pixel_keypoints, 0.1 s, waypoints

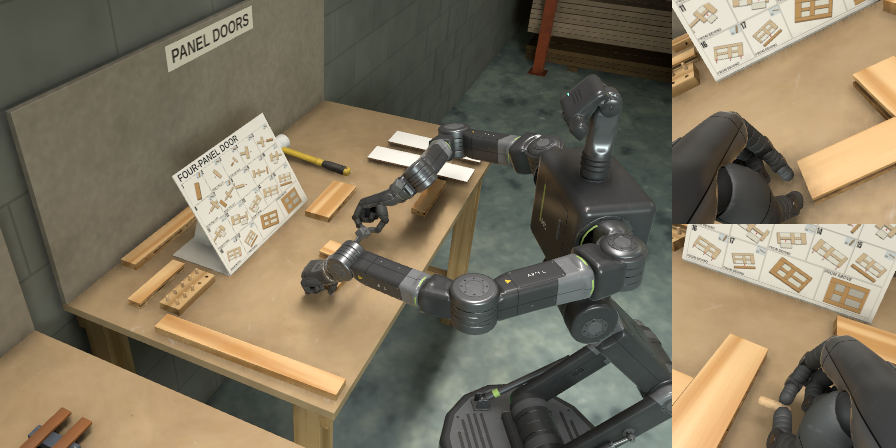R 82 24 1816, -22 94 25, -87 -31 39, 0, tips 18 36 106, 19 54 108, 7 45 65, -10 42 57, -22 41 52. L -27 163 1667, 15 63 76, 86 30 -42, 4, tips 15 -33 125, 16 -60 126, 7 -44 74, -10 -40 66, -22 -39 59. Base. Camera 1100, 1 -82 -57

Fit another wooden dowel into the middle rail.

R541472515534535508525531510t500503499i500496498m500500500r500500500l501498501 L481553500494598499484591501t500499500i500500500m500500500r500500500l501501500 B500500500
